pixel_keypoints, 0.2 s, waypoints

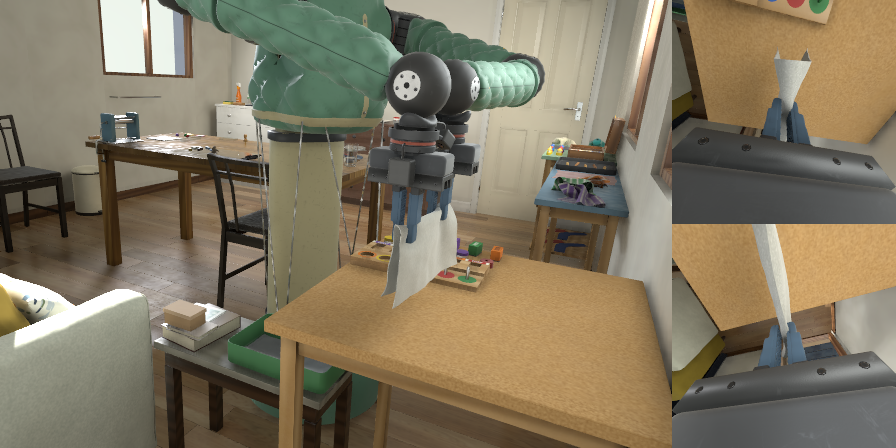R 101 13 723, -5 96 27, 87 18 -46, 10. L 176 -21 854, -5 96 28, 87 18 -46, 9. Base. Camera 1151, 5 -96 -28

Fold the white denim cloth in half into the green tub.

R575392498560511498576516501 L608379498607483500594480498 B409421500
